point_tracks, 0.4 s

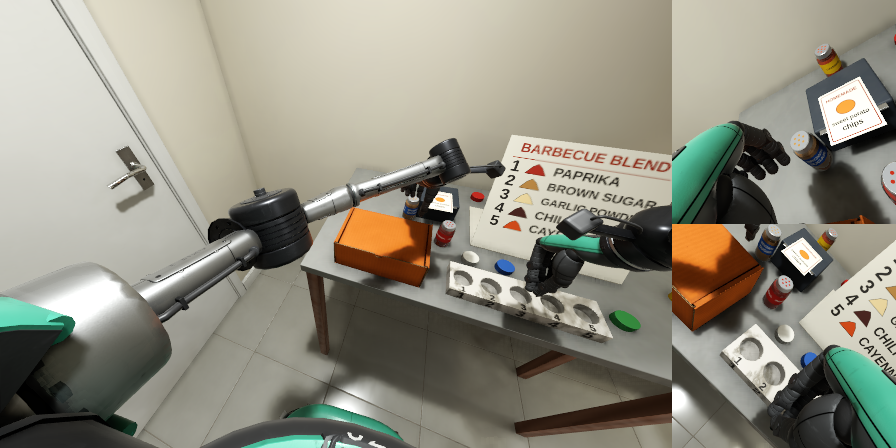R 355 112 396, -4 86 51, 15 -50 85, 0, tips 14 42 123, 21 51 126, 4 51 125, -13 51 122, -28 53 109. L 231 -60 620, 2 67 74, -7 74 -66, 58, tips 15 -10 124, 21 -83 125, 4 -83 125, -12 -84 122, -28 -86 110. Base. Head 14 41. Camera 532, -1 -72 -69
0: (576.4, 229.0, 0.334)
1: (539.5, 290.7, 0.387)
2: (532.6, 282.3, 0.404)
3: (0.014, 0.042, 0.123)
4: (0.021, 0.051, 0.126)
5: (0.004, 0.051, 0.125)
6: (-0.013, 0.051, 0.122)
7: (-0.028, 0.053, 0.109)
10: (431.7, 163.9, 0.531)
11: (421.1, 211.3, 0.595)
12: (416.1, 192.1, 0.646)
13: (0.015, -0.010, 0.124)
14: (0.021, -0.083, 0.125)
15: (0.004, -0.083, 0.125)
16: (-0.012, -0.084, 0.122)
17: (-0.028, -0.086, 0.110)
base: (0.000, 0.000, 0.000)
head: (0.246, 0.722)

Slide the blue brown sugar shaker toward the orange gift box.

0: (576.5, 229.0, 0.334)
1: (539.6, 290.7, 0.387)
2: (532.6, 282.3, 0.404)
3: (0.015, 0.044, 0.123)
4: (0.021, 0.048, 0.125)
10: (431.8, 163.9, 0.531)
11: (421.2, 211.3, 0.595)
12: (416.2, 192.1, 0.647)
14: (0.021, -0.084, 0.125)
15: (0.003, -0.083, 0.125)
16: (-0.012, -0.083, 0.122)
base: (0.025, 0.000, 0.000)
head: (0.244, 0.722)
